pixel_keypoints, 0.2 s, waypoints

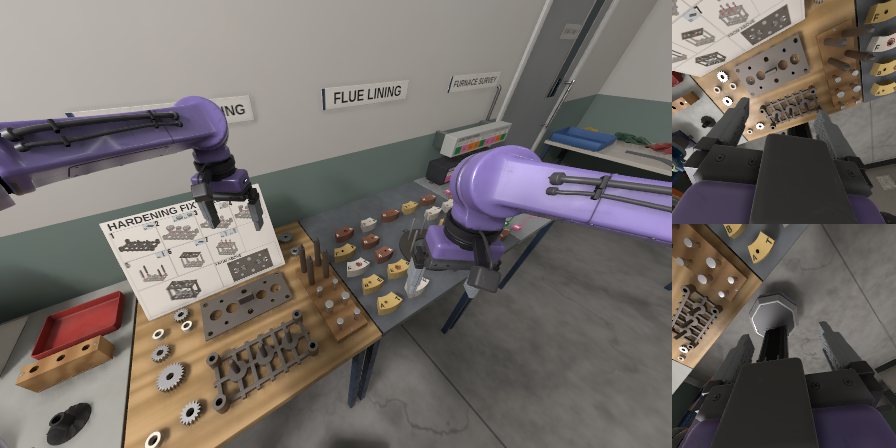R 189 111 403, 0 77 63, 100 4 -5, 94. L -228 -4 513, 0 78 63, 100 4 -5, 94. Base. Camera 1485, 0 -78 -63

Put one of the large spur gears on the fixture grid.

R626516508571587506634591506 L382425506424497505375494505 B506500549
